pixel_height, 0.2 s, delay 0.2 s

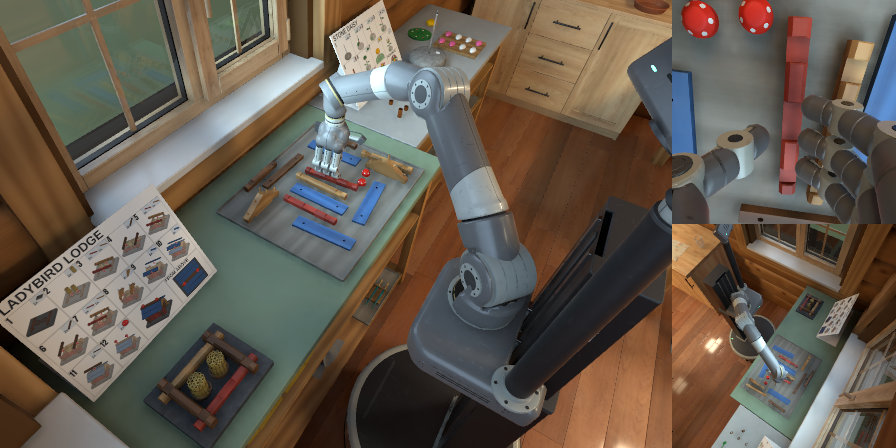R 32 956 1088, 0 100 0, -43 0 -90, 23, tips 0 -24 176, 30 23 178, 0 22 178, -30 22 178. Base. Camera 1025, 3 75 66, 100 -4 0

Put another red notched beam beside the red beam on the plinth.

R332173034t500499500i500500500m500500500r500500500
